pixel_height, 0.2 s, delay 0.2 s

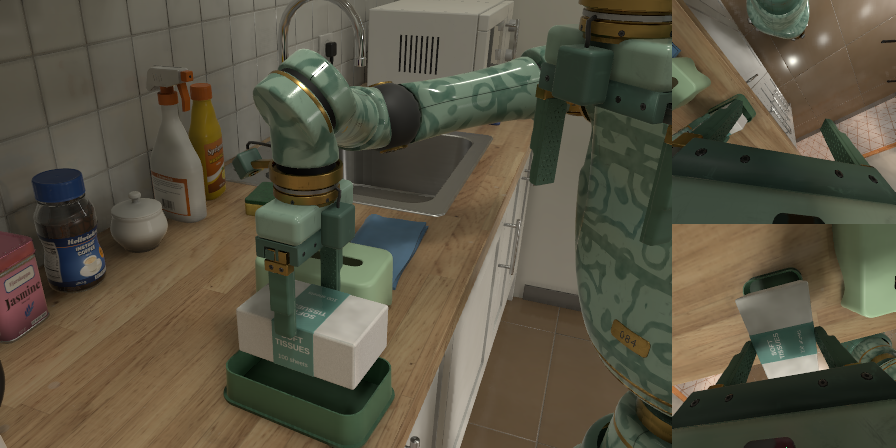R -27 342 529, 0 100 -2, 47 1 88, 81. L 201 180 430, 0 100 0, 37 0 -93, 110. Camera 462, 0 43 90, 100 0 0

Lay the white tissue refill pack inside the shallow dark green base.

R304316103500501500497 L594194282
